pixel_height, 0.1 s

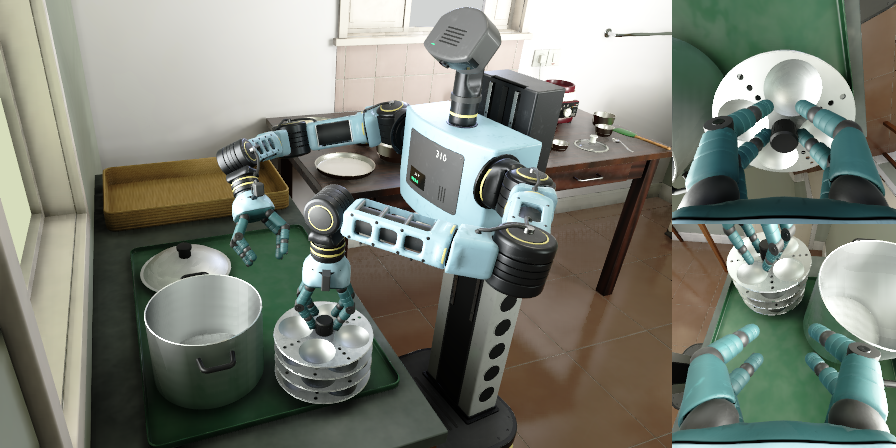R -120 598 937, 33 68 -66, -89 0 -46, 50, tips 19 -33 131, 19 33 131, -19 33 131, -19 -33 131. L 4 631 784, -1 100 0, 100 1 -2, 22, tips 19 19 131, 19 -19 131, -19 -21 131, -19 21 132. Base. Camera 767, 2 49 87, 100 -4 0

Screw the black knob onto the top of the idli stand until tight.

R265253169500500500499t500500500i500500500m500500500r500500500 L324315136500500500514t500511500i500489500m500505496r500493496 B500500500
